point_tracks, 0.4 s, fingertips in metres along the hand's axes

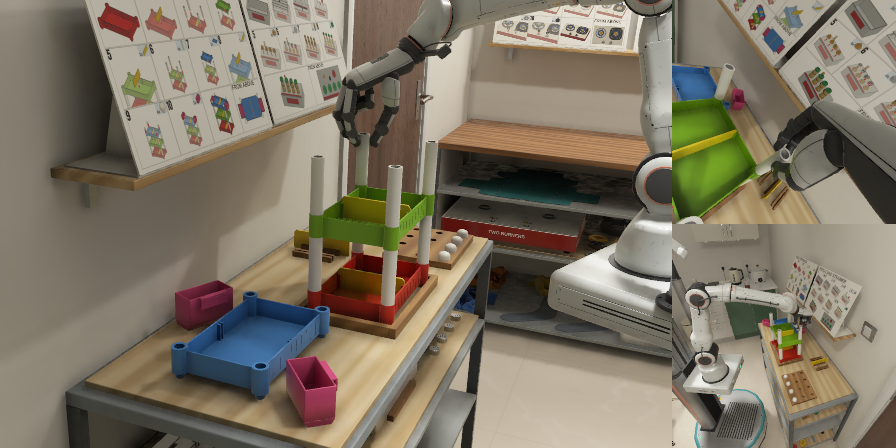R 59 -184 1649, -11 94 32, -98 -6 -16, 18, tips 22 45 176, 34 84 178, 9 85 178, -15 61 79, -31 59 72. Base. Camera 667, 3 -95 -31
0: (370.3, 79.6, 1.611)
1: (371.8, 136.9, 1.652)
2: (354.2, 135.4, 1.646)
3 thumb: (0.022, 0.045, 0.176)
4 index: (0.034, 0.084, 0.178)
5 middle: (0.009, 0.085, 0.178)
6 ring: (-0.015, 0.061, 0.079)
7 little: (-0.031, 0.059, 0.072)
base: (0.000, 0.000, 0.000)

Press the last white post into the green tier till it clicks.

0: (375.6, 66.2, 1.598)
1: (381.1, 124.7, 1.641)
2: (355.2, 122.4, 1.632)
3 thumb: (0.022, 0.037, 0.176)
4 index: (0.034, 0.095, 0.178)
5 middle: (0.009, 0.096, 0.177)
6 ring: (-0.015, 0.060, 0.084)
7 little: (-0.030, 0.057, 0.076)
